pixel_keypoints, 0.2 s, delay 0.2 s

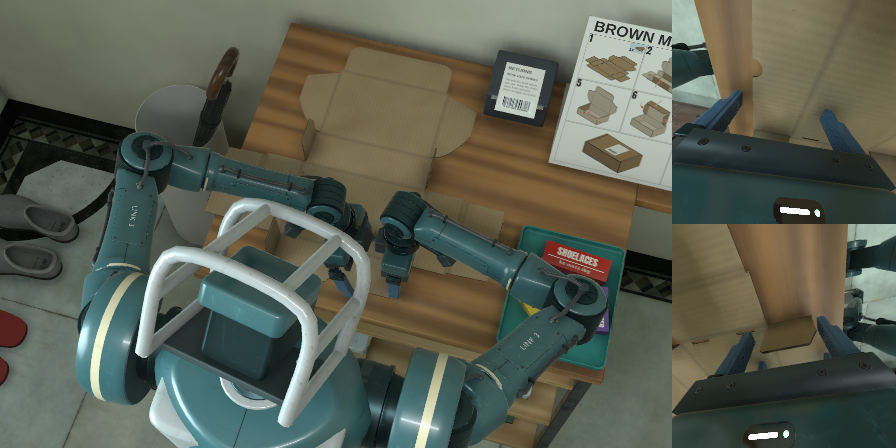R 117 80 1712, 4 45 89, -28 86 -43, 88. L 40 72 1745, 27 53 81, 31 -84 45, 109. Base. Camera 1613, -3 -45 -89

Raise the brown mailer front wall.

R568499494574505494559584494 L505508507531516507509608504 B500500500
